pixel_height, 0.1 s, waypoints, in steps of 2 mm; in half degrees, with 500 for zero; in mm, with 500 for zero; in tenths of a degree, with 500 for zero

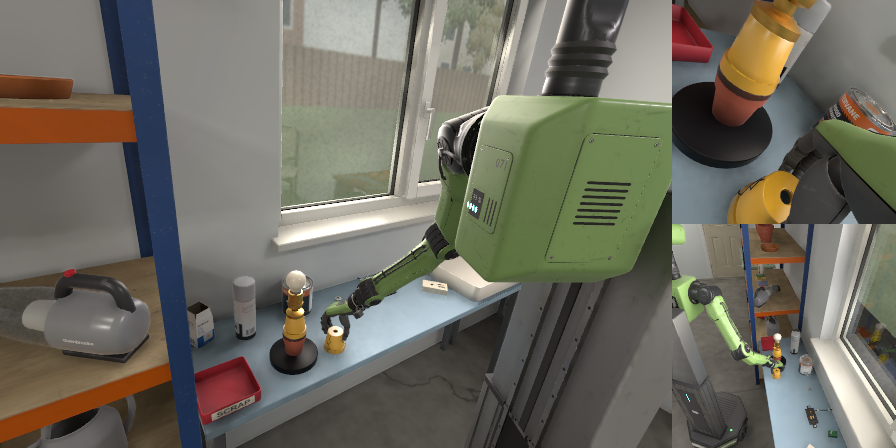R 49 753 915, 0 100 0, -88 0 48, 52, tips 15 12 125, 21 79 125, 4 78 125, -12 78 121. Base. Camera 812, 3 36 93, 100 -7 0

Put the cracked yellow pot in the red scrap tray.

R334332030500499500499t500501500i499500500m500499500r500496500 B500500500
